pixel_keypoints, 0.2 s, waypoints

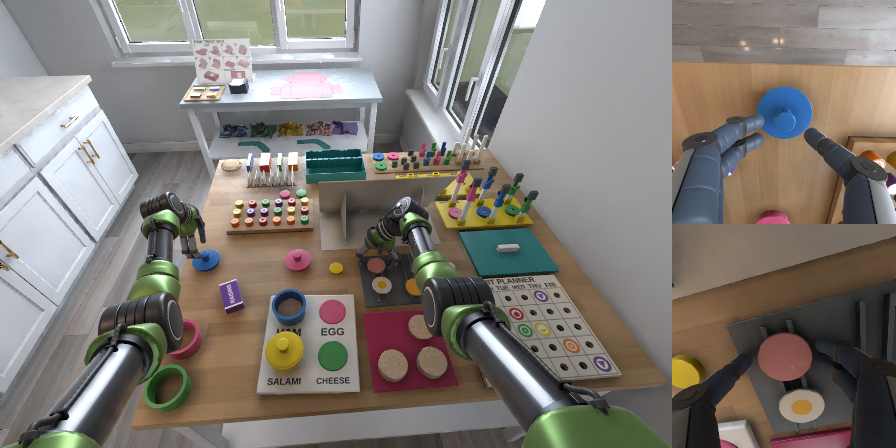R 130 128 1007, 0 70 71, 100 6 -5, 69, tips 0 -44 145, 12 42 146, -12 42 146. L -429 72 981, 0 70 71, 0 -71 70, 44, tips 0 31 145, 12 -30 147, -12 -30 147. Base. Camera 1691, 0 -70 -71

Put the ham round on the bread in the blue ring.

R543520500527556500552559501t500502500i500498500m500498500 L351492500367519503361546497t500501500i500500500m500500500 B500500500
